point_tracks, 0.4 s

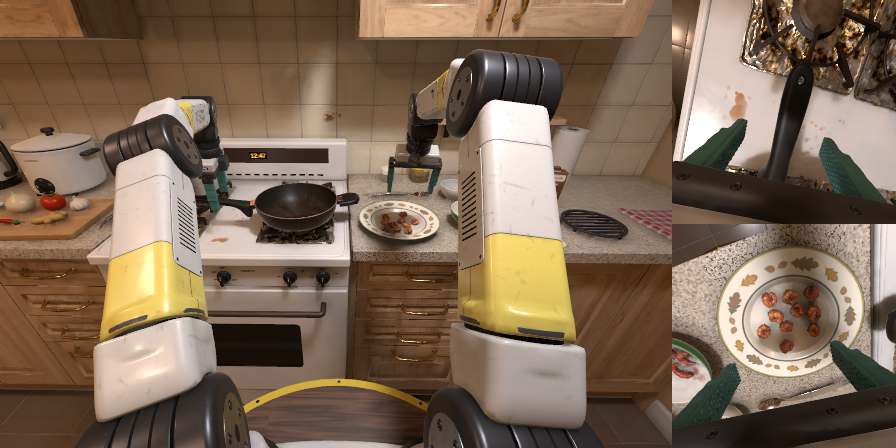R 224 -110 912, 4 62 78, -99 -6 10, 110. L -358 -83 925, -5 77 64, -4 -64 77, 89. Camera 516, 0 -86 -51
0: (415.5, 155.2, 0.818)
1: (430.9, 187.8, 0.905)
2: (387.3, 185.9, 0.918)
10: (210.2, 160.8, 0.849)
11: (223.0, 186.2, 0.967)
12: (213.8, 206.5, 0.884)

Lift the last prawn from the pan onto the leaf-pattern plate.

0: (416.9, 151.5, 0.802)
1: (432.6, 185.3, 0.888)
2: (388.1, 183.5, 0.901)
10: (204.7, 143.7, 0.783)
11: (220.0, 171.6, 0.909)
12: (207.7, 195.9, 0.809)
